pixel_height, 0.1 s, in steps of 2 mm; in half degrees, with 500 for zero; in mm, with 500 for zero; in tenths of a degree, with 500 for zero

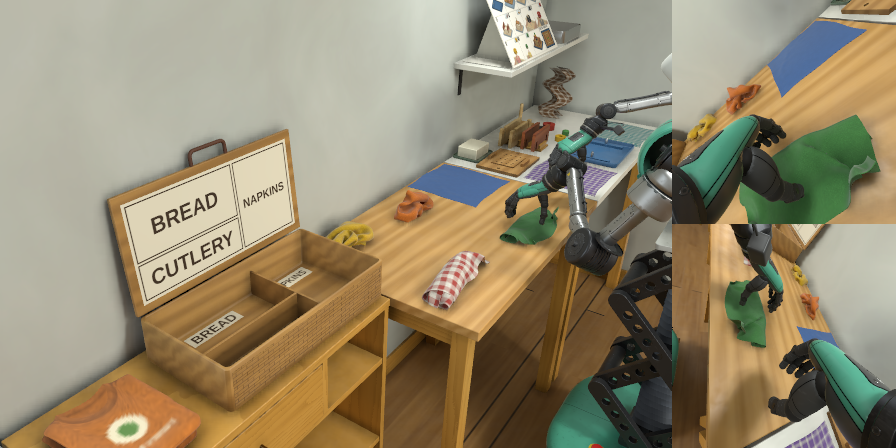R 735 810 1883, -2 100 0, -97 -2 -24, 45, tips 15 16 124, 21 77 125, 4 77 125, -13 77 122, -28 79 109. L 572 876 1717, -1 100 1, 80 2 -60, 75, tips 15 -1 124, 21 -92 125, 4 -91 125, -13 -92 122, -27 -93 108. Base. Camera 1712, 0 46 89, 100 0 0

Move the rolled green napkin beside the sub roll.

R566173451500500500501t499500500i500501500m500500500r500499499l500500500 L526218413500500500499t500500500i500500500m500501500r500500500l500499500 B500500500
